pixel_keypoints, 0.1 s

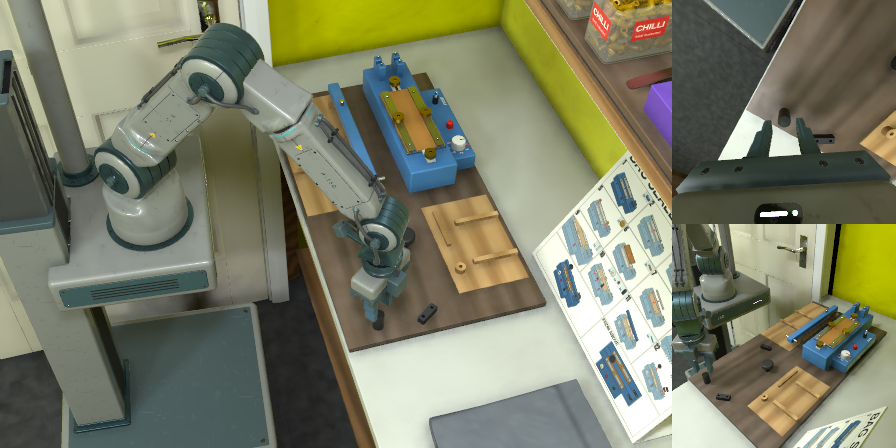R 75 145 1596, 0 65 76, 60 -61 52, 33. Camera 1383, 0 -65 -76

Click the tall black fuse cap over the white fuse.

R544561503533638503550609503
